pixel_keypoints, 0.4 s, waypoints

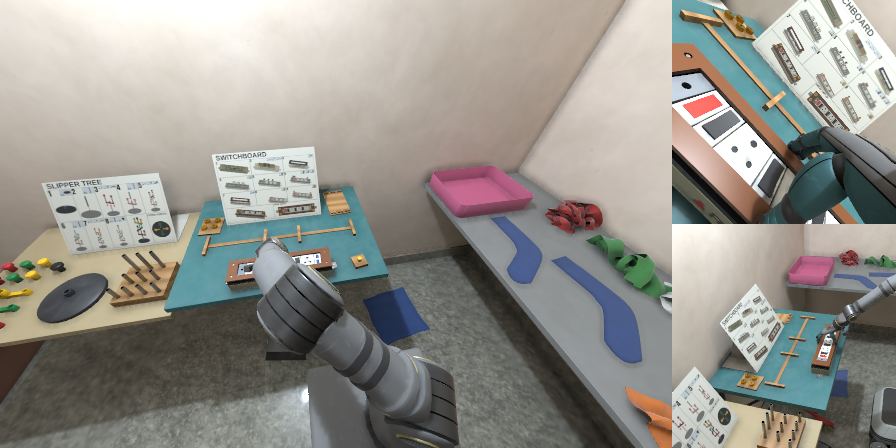R -194 139 779, 1 73 69, -17 -67 72, 81, tips 12 -11 103, 18 84 105, 3 82 105. Base. Head -10 44. Camera 695, 0 -72 -69

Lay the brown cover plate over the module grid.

R437524503444575508444545496t501513503i499490502m500499500
